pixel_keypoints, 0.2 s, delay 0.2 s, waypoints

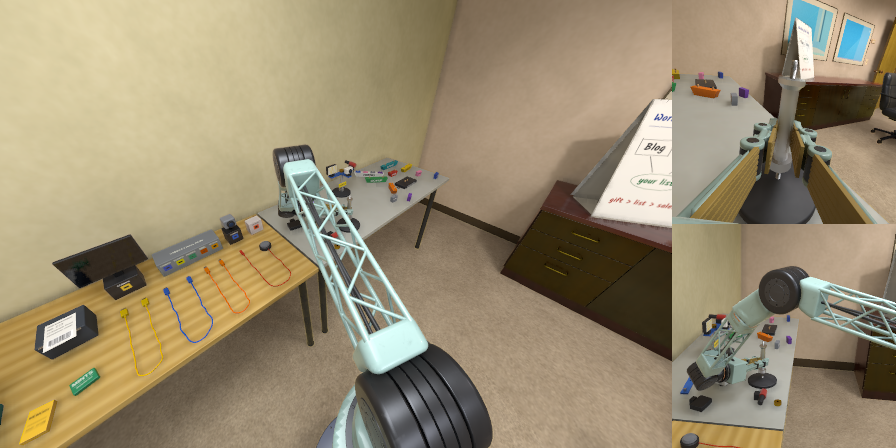R 67 -76 1255, 96 2 28, 21 60 -78, 20. Camera 812, 0 -79 -61

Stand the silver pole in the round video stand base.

R490477501510478494512480506
